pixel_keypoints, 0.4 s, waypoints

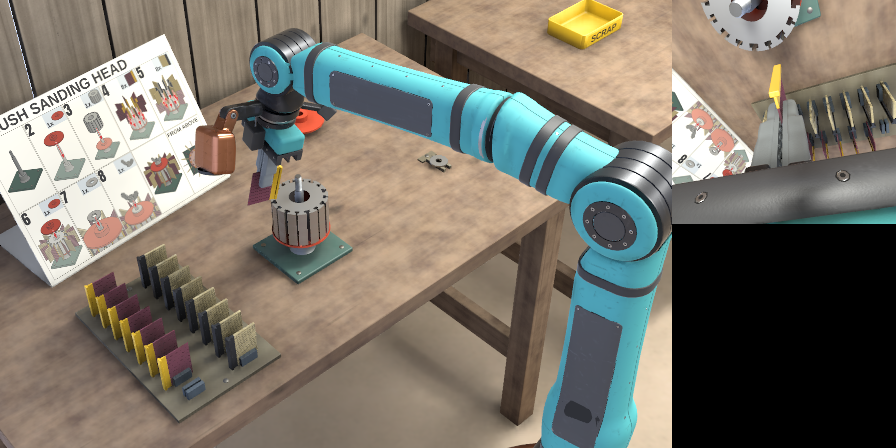R -116 -75 1638, -19 73 65, 54 63 -56, 1. Camera 2025, -3 -76 -65

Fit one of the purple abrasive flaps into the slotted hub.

R446348518431432515436440517
